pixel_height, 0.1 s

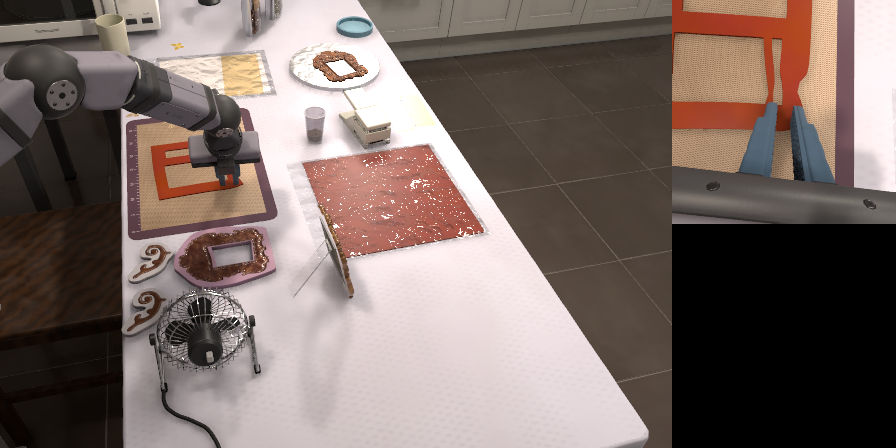R -201 810 988, -9 88 47, 98 0 18, 16. Camera 830, 2 69 73, 100 -3 0

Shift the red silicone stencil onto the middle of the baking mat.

R228177020500500500501
